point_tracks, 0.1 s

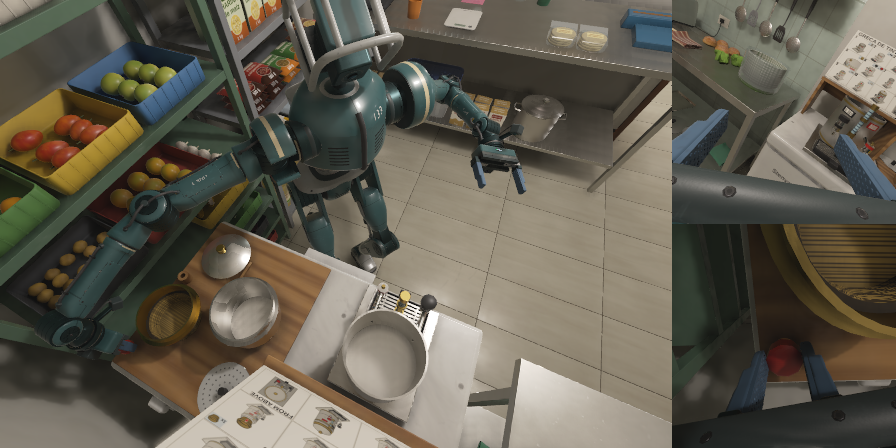R -567 326 803, 5 52 85, 97 19 -17, 34. L 450 -103 811, -3 88 -47, -98 -12 -16, 110. Base. Camera 863, -6 -53 -84
0: (90.4, 335.1, 0.701)
1: (115.3, 341.7, 0.808)
2: (132.4, 346.9, 0.798)
10: (491.2, 151.1, 0.867)
11: (479.2, 181.7, 0.800)
12: (522.0, 188.3, 0.821)
base: (0.000, 0.000, 0.000)

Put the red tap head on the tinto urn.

0: (88.5, 334.6, 0.696)
1: (115.7, 341.9, 0.801)
2: (129.0, 345.9, 0.794)
